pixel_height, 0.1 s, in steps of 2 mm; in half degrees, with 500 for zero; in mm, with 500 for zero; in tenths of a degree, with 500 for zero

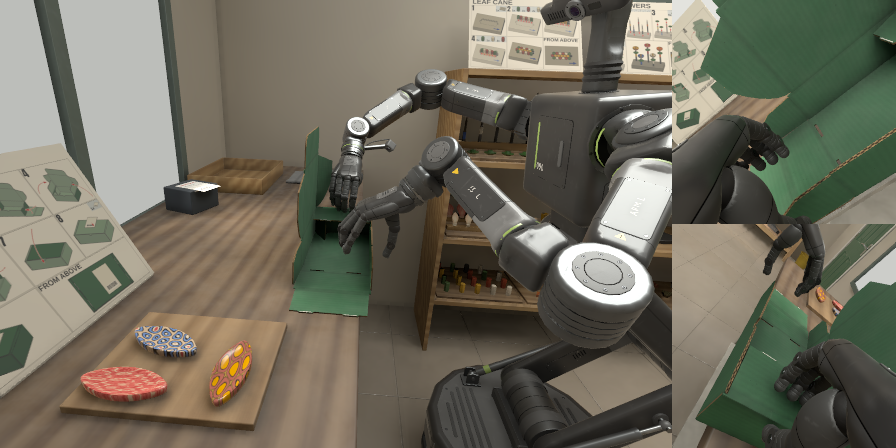R 50 304 936, -5 99 -15, -16 -15 -98, 33, tips 15 23 124, 22 71 125, 3 70 125, -12 71 122, -28 73 109. L 74 300 670, -12 99 1, 99 12 -12, 62, tips 15 -9 125, 21 -85 125, 4 -86 125, -12 -86 122, -28 -89 109. Base. Camera 1167, 1 35 94, 100 -4 0

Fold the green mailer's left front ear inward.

R351212424502499498501t500500500i499497500m500503503r500500500l500500500 L360266414501500512501t500500500i500500500m500500500r500499500l500499500
